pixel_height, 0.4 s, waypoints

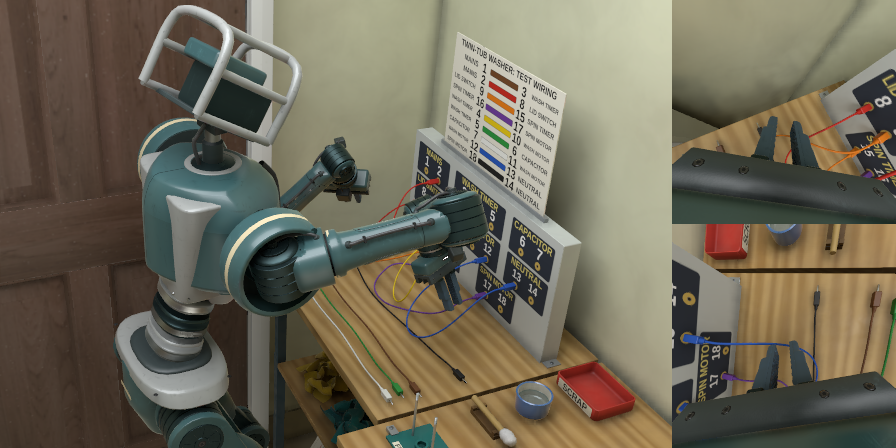R 293 1032 1511, 38 91 -17, -71 17 -68, 17. L 88 1001 1905, 21 76 62, 97 -9 -22, 20. Base. Camera 1149, 2 49 87, 100 -5 0

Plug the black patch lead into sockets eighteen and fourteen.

R460350062477535508500 L341224065504445495500 B500500500
